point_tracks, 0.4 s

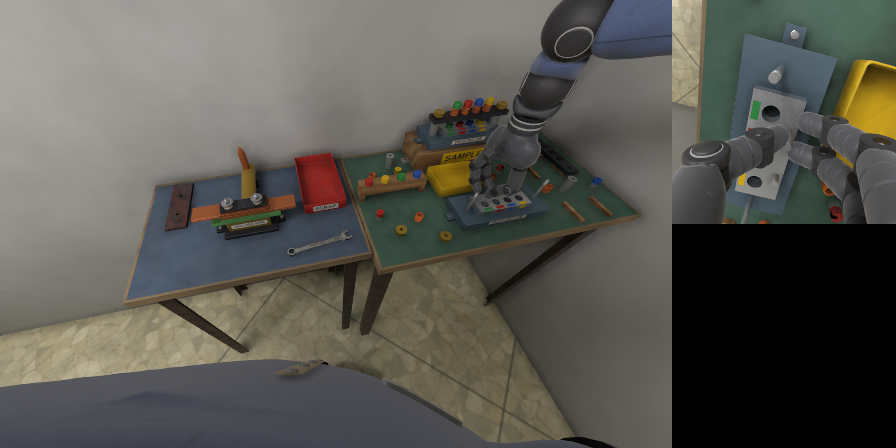R 401 -90 662, 9 61 79, -39 -71 59, 2, tips 0 -7 175, 15 22 178, -15 14 174. Base. Camera 555, 0 -60 -80
0: (509.3, 150.4, 0.567)
1: (491.7, 191.4, 0.655)
2: (485.3, 186.0, 0.668)
3: (0.000, -0.007, 0.175)
4: (0.015, 0.022, 0.178)
5: (-0.015, 0.014, 0.174)
base: (0.000, 0.000, 0.000)

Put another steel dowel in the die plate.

0: (507.6, 153.7, 0.573)
1: (490.0, 193.5, 0.662)
2: (484.4, 188.7, 0.674)
3: (0.000, 0.009, 0.167)
5: (-0.015, -0.005, 0.166)
